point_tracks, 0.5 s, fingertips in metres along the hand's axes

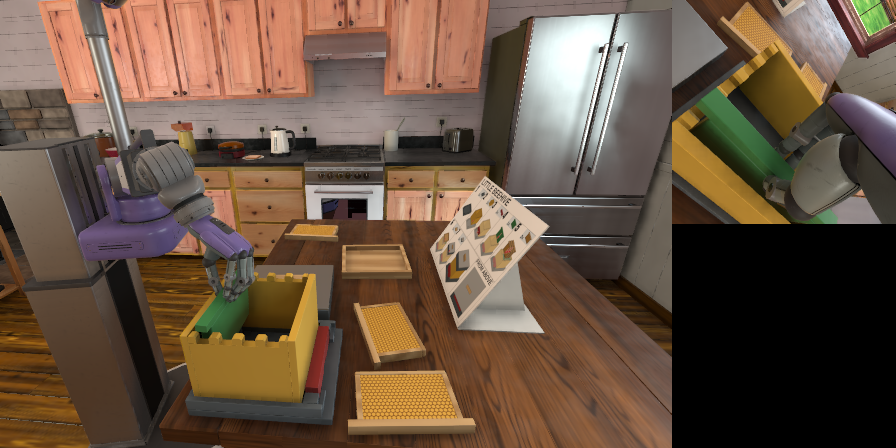R -190 116 594, -13 98 17, 99 13 0, 14, tips 15 32 122, 21 61 122, 4 61 123, -12 59 120, -28 59 108. Base. Camera 494, -3 -93 -37
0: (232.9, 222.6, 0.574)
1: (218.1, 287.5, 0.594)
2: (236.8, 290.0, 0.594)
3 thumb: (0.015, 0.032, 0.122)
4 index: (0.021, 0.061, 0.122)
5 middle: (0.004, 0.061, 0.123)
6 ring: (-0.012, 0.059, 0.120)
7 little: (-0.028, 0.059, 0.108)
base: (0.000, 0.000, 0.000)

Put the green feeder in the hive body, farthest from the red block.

0: (234.3, 231.5, 0.580)
1: (223.1, 295.9, 0.601)
2: (234.3, 297.4, 0.601)
3 thumb: (0.014, 0.054, 0.114)
4 index: (0.021, 0.049, 0.119)
5 middle: (0.004, 0.056, 0.121)
6 ring: (-0.012, 0.054, 0.118)
7 little: (-0.028, 0.060, 0.108)
